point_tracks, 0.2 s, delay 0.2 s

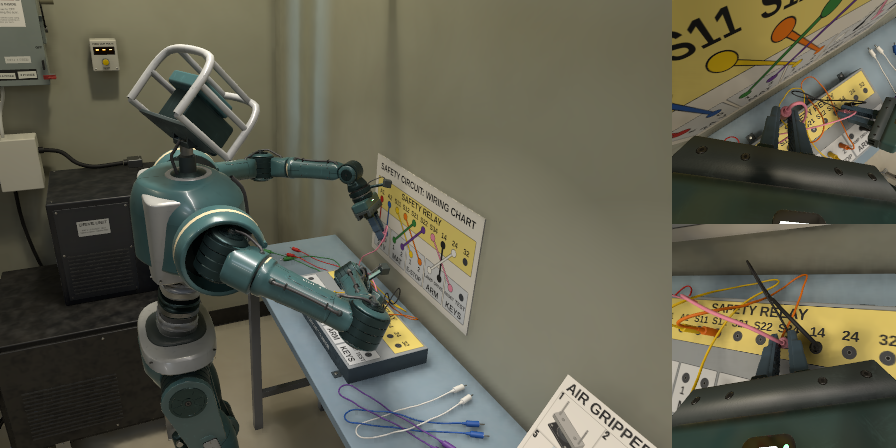R 112 240 1512, 38 52 76, 68 40 -61, 12. L 137 31 1633, 45 88 14, -37 32 -87, 13. Base. Camera 1774, 3 -91 -42
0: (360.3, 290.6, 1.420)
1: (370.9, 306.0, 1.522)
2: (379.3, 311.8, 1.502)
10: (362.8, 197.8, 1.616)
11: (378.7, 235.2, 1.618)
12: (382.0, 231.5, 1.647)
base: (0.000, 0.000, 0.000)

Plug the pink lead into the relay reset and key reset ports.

0: (359.2, 287.4, 1.431)
1: (372.1, 307.4, 1.523)
2: (377.4, 310.5, 1.510)
10: (362.9, 197.9, 1.616)
11: (379.4, 234.5, 1.624)
12: (381.4, 232.2, 1.642)
